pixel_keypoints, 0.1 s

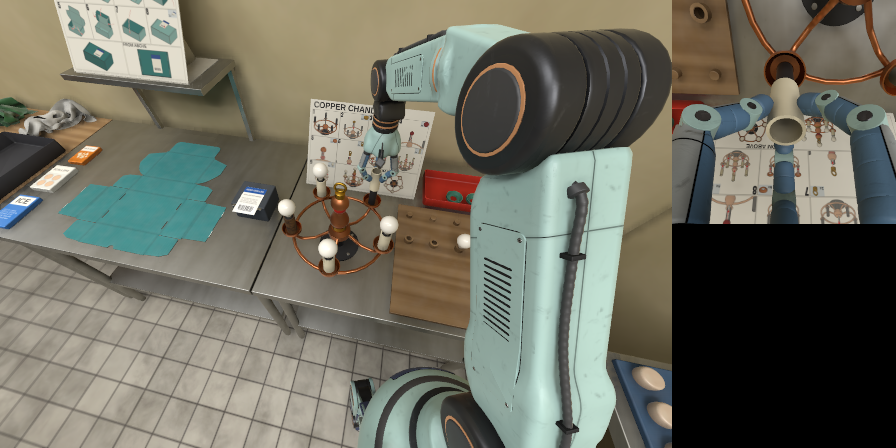R 115 -138 690, 1 59 81, -76 -52 39, 24, tips 0 -18 146, 18 10 146, -18 10 146. Base. Head -4 54. Camera 1547, 0 -59 -81

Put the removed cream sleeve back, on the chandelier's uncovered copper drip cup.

R545378518543435520535428511t500511495i486491493m514491493 B500500500
